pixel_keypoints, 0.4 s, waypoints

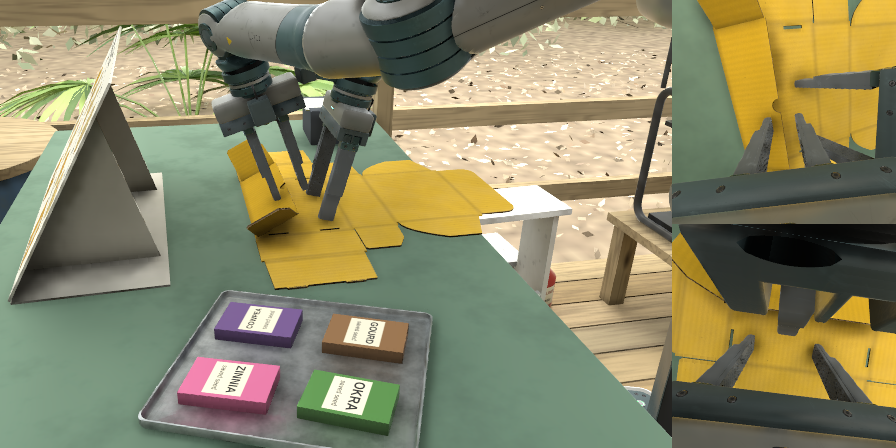R -25 -39 1071, -28 90 35, -23 -41 88, 90. L -75 -60 1047, 28 84 47, 93 -36 8, 35. Base. Camera 434, 1 -91 -42

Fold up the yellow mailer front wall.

R503370504490495502475453505 L420327493460423493431440493 B500500500
